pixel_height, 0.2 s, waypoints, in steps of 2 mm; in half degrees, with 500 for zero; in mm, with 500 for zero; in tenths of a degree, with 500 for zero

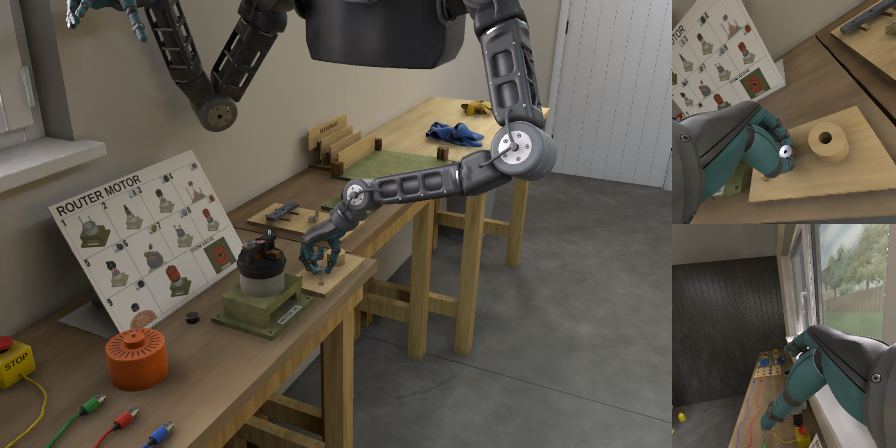R -405 123 1182, 22 62 -75, -74 -39 -54, 96, tips 15 -12 123, 21 106 124, 4 106 125, -13 107 122. L -39 680 1304, 1 100 0, 98 -1 -22, 14, tips 16 -31 124, 24 -60 125, 6 -59 125, -10 -41 59. Base. Camera 1548, 0 40 92, 100 1 0

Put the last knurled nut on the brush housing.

R111024713t500500500 L319257447500496500487t500487496i498507498m500506498r500499498
